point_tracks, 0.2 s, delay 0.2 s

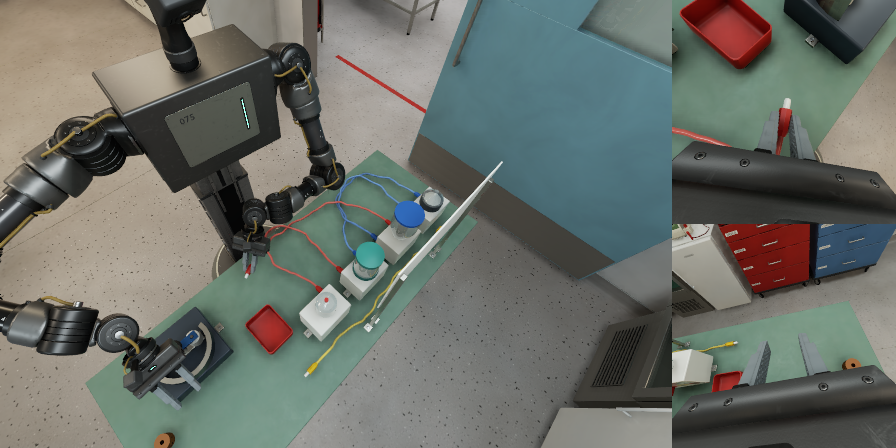R -340 386 706, 54 78 31, -68 62 -39, 40. L -294 149 1056, -19 89 42, -96 -25 8, 16. Base. Camera 1077, 6 -50 -87
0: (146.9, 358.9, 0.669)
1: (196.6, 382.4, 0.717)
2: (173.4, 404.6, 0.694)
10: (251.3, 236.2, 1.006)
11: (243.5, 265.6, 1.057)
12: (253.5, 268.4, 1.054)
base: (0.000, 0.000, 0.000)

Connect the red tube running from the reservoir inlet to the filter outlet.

0: (147.0, 358.9, 0.669)
1: (196.6, 382.4, 0.717)
2: (173.5, 404.7, 0.694)
10: (256.9, 241.8, 0.986)
11: (257.8, 273.8, 1.036)
12: (264.0, 273.5, 1.037)
